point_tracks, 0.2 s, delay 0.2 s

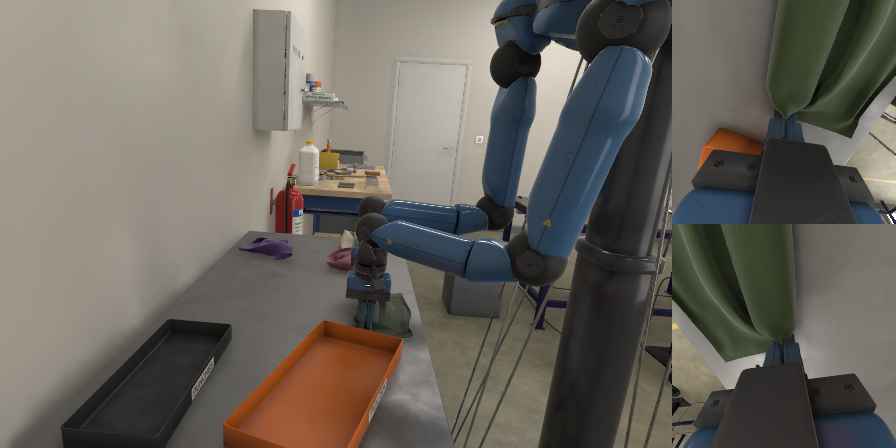R 84 180 1160, -5 97 25, -100 -7 7, 7. L 66 230 958, -6 97 25, 99 8 -7, 6. Base. Camera 469, 5 -97 -24
0: (368.6, 246.8, 1.130)
1: (370.4, 288.9, 1.159)
2: (360.6, 288.2, 1.161)
10: (368.4, 274.9, 0.928)
11: (370.1, 325.1, 0.957)
12: (358.5, 324.1, 0.959)
base: (0.000, 0.000, 0.000)

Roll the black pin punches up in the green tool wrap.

0: (366.7, 242.3, 1.128)
1: (368.0, 284.7, 1.157)
2: (358.8, 283.9, 1.158)
10: (366.0, 269.2, 0.926)
11: (366.9, 319.7, 0.955)
12: (356.9, 318.8, 0.956)
